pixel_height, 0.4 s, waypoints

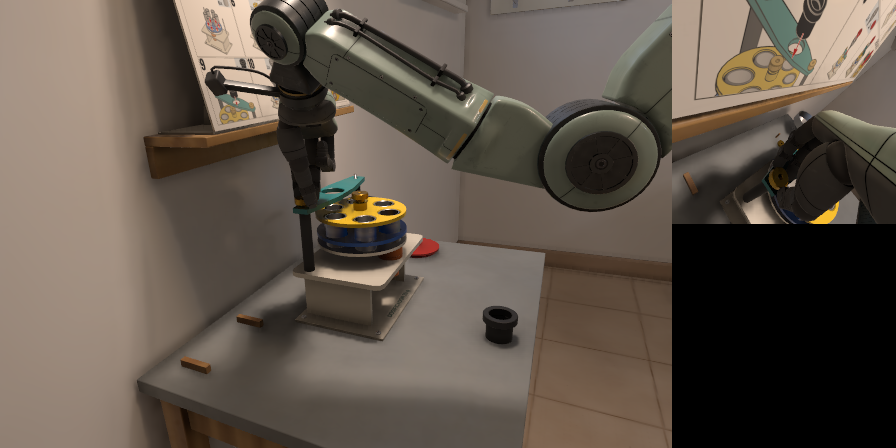R -59 173 656, 0 100 1, 6 -1 100, 15, tips 8 39 146, 31 76 150, 7 71 148, -13 52 68. Camera 397, -2 32 95, 100 6 0

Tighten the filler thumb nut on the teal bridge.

R301194223499496500507t501496500i500503500m501504500r500500500
